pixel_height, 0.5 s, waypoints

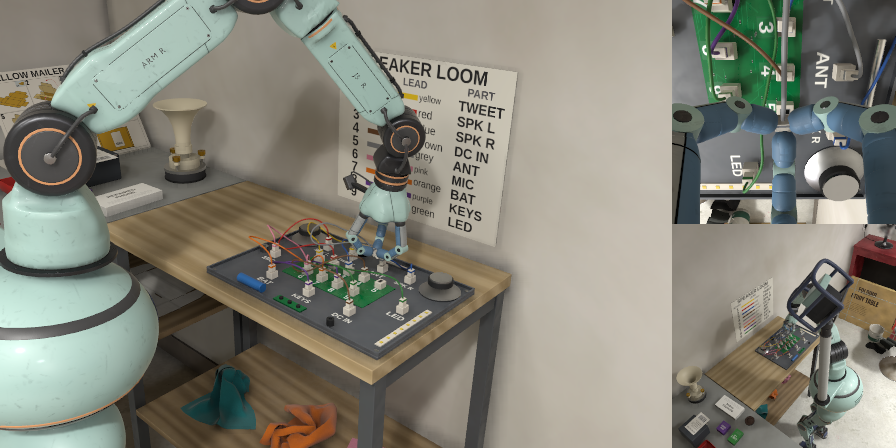R 85 529 1101, -12 99 12, 95 8 32, 8, tips 0 -14 132, 11 6 133, -9 5 131. Base. Camera 603, 1 39 92, 100 -2 0

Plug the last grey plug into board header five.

R373260061501500501492t500507495i492491493m500501500 B500500500
